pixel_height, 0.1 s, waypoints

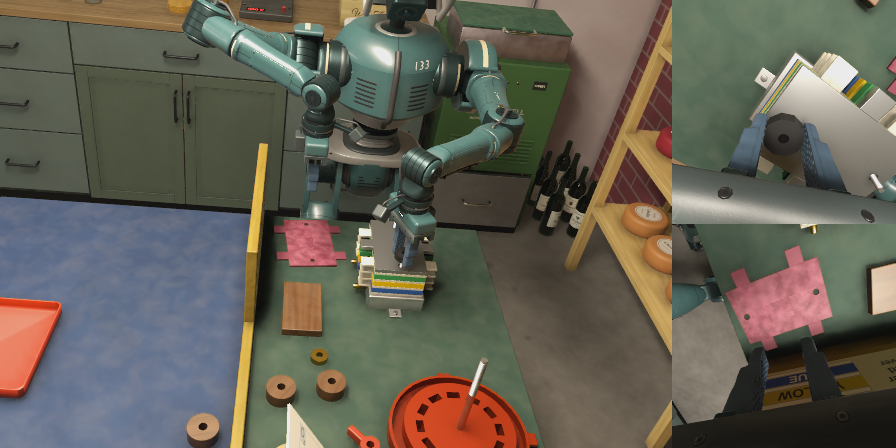R 39 809 1225, 1 100 -1, 2 -1 -100, 33. L 232 854 1053, 1 100 -1, -40 1 91, 33. Base. Camera 989, 7 60 80, 99 -11 0

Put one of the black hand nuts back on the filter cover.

R312179180500499500500 L401256127500498500491 B500500500
